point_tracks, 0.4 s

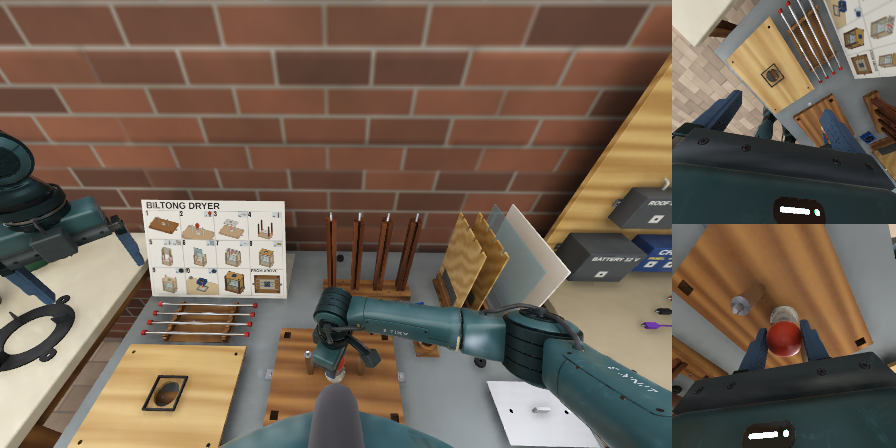R 0 312 604, 2 77 63, -42 58 -70, 44. L -388 82 430, 0 76 65, 77 -41 48, 110. Base. Head 0 40. Camera 711, 0 -77 -64
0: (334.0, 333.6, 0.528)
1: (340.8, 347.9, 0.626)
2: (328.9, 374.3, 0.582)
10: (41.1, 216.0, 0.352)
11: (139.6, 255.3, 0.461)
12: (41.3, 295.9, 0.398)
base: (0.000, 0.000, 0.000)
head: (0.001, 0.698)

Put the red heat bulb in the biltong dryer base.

0: (333.1, 334.5, 0.528)
1: (346.6, 358.3, 0.609)
2: (321.1, 363.4, 0.601)
10: (41.1, 216.2, 0.353)
11: (139.4, 255.4, 0.461)
12: (41.3, 296.0, 0.399)
head: (0.003, 0.698)
